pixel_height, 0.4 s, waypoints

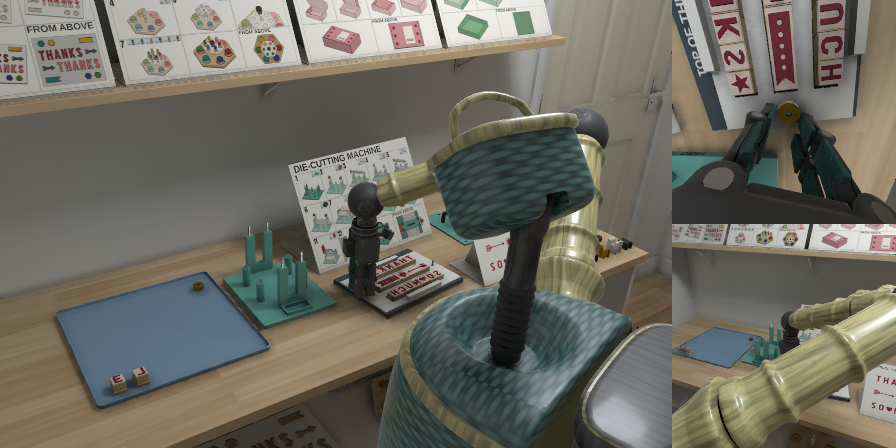R 89 865 1382, 0 100 0, 29 0 -96, 32. Camera 914, 1 45 89, 100 -3 0

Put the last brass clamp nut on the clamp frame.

R361278069
